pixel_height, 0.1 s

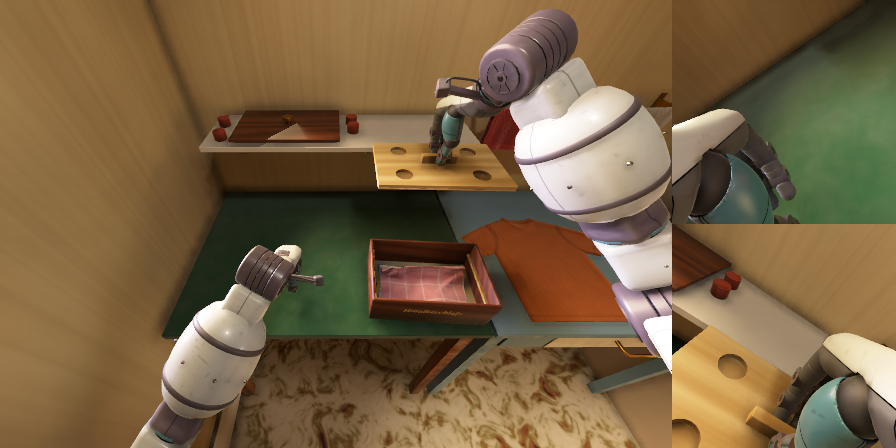R 238 312 524, 1 100 3, 3 -3 100, 8, tips 22 46 152, 30 74 154, 6 75 154. L -118 632 392, 0 100 1, 5 1 -100, 17, tips 21 -39 153, 30 -76 154, 6 -77 154. Base. Head 0 46. Camera 682, 0 72 70, 100 0 0

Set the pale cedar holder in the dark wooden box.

R441169349499501501492t503522491i500485494m500492497 L293280050500500500501t500500500i500500500m500500500 B500500500
